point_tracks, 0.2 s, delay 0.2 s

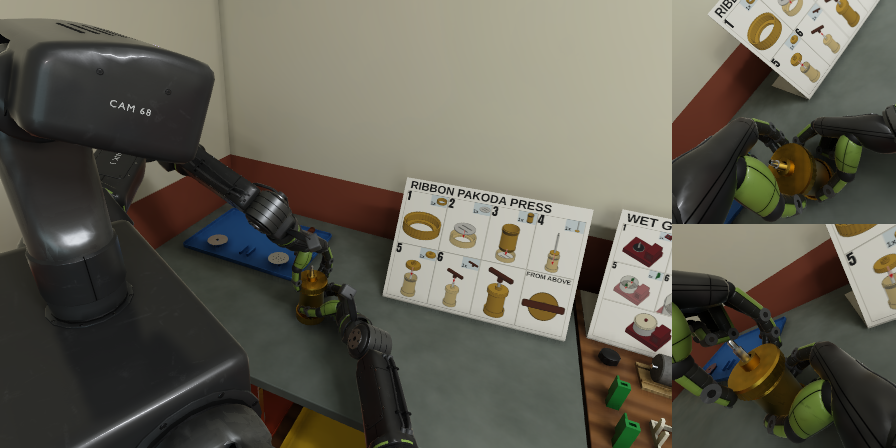R -54 175 940, -83 6 55, 48 -42 77, 51, tips 15 14 124, 24 80 125, 6 80 125, -10 42 56, -22 41 51. L -56 120 911, -6 87 49, -67 33 -66, 63, tips 16 -9 124, 24 -87 125, 6 -86 125, -10 -42 56, -22 -41 51. Base. Camera 669, 5 -86 -50
0: (356.7, 302.3, 0.873)
1: (302.9, 309.1, 0.912)
2: (319.4, 291.5, 0.967)
3: (0.015, 0.014, 0.124)
4: (0.024, 0.080, 0.125)
5: (0.006, 0.080, 0.125)
6: (-0.010, 0.042, 0.056)
7: (-0.022, 0.041, 0.051)
10: (311.8, 230.7, 0.852)
11: (295.9, 285.5, 0.883)
12: (322.8, 270.0, 0.938)
13: (0.016, -0.009, 0.124)
14: (0.024, -0.087, 0.125)
15: (0.006, -0.086, 0.125)
16: (-0.010, -0.042, 0.056)
17: (-0.022, -0.041, 0.051)
base: (0.000, 0.000, 0.000)

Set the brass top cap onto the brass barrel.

0: (356.7, 302.3, 0.873)
1: (304.6, 307.2, 0.918)
2: (317.8, 293.1, 0.962)
3: (0.016, 0.041, 0.119)
4: (0.023, 0.066, 0.123)
5: (0.006, 0.066, 0.122)
6: (-0.010, 0.043, 0.056)
7: (-0.022, 0.042, 0.051)
10: (312.0, 230.6, 0.853)
11: (294.0, 278.3, 0.904)
12: (324.7, 276.6, 0.918)
13: (0.017, -0.035, 0.121)
14: (0.023, -0.073, 0.124)
15: (0.006, -0.072, 0.122)
16: (-0.010, -0.042, 0.057)
17: (-0.021, -0.041, 0.051)
